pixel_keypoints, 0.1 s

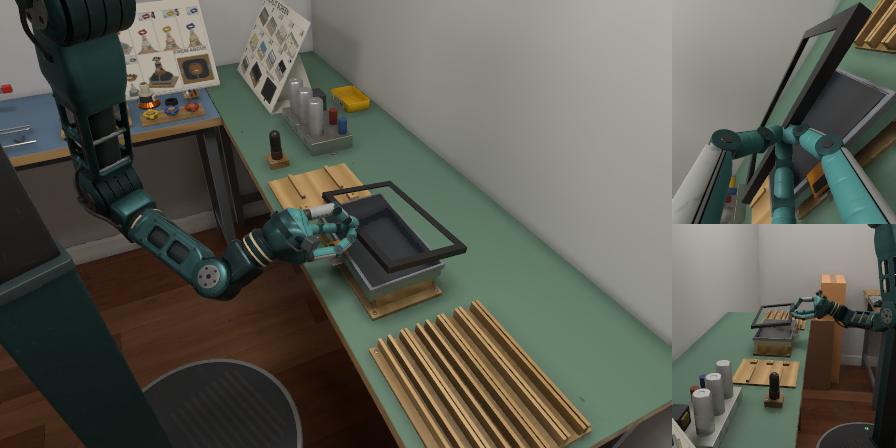R 26 8 791, 88 -11 46, -19 81 55, 0, tips 0 -10 150, 4 2 152, -6 3 152. Base. Camera 643, -1 -77 -64

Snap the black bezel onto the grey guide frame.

R443522548507488524503519545t500518488i470483474m529483475
